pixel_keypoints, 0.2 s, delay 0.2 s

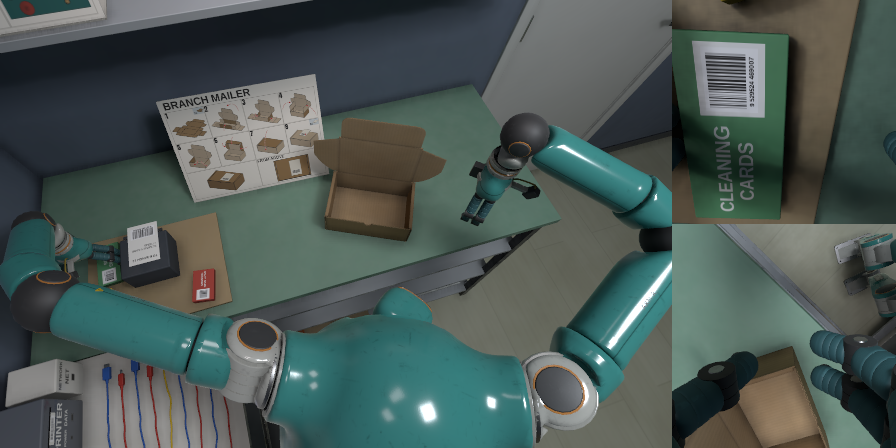R 306 -37 805, -1 46 89, -44 79 -42, 31, tips 0 -24 145, 12 23 147, -12 24 147. L -643 116 978, -2 46 89, -94 29 -17, 121, tips 0 70 146, 12 -69 147, -12 -68 147. Base. Camera 959, 1 -46 -89

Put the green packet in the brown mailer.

R658427500639463498634485502t500501500i500500500m500500500 L233536500235574501287552499t500494500i500506500m500506500 B500500500
